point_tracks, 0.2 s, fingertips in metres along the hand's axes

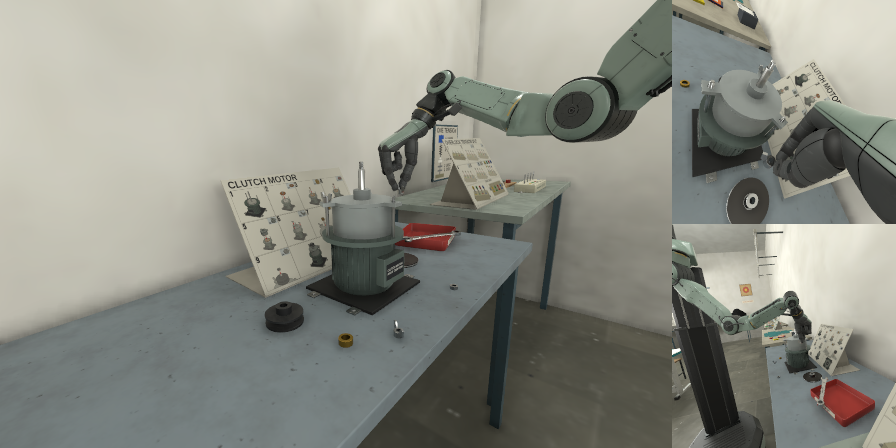R 163 -106 826, 5 97 24, -100 6 -4, 0, tips 19 48 148, 22 65 150, 8 54 76, -13 52 68. Base. Camera 337, -4 -97 -24
0: (397.2, 135.4, 0.797)
1: (401.0, 182.6, 0.827)
2: (393.4, 183.0, 0.826)
3 thumb: (0.019, 0.048, 0.148)
4 index: (0.022, 0.065, 0.150)
5 middle: (0.008, 0.054, 0.076)
6 ring: (-0.013, 0.052, 0.068)
base: (0.000, 0.000, 0.000)

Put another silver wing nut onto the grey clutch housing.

0: (379.6, 126.1, 0.784)
1: (383.6, 174.4, 0.813)
2: (375.9, 174.8, 0.813)
3 thumb: (0.020, 0.059, 0.144)
4 index: (0.024, 0.052, 0.145)
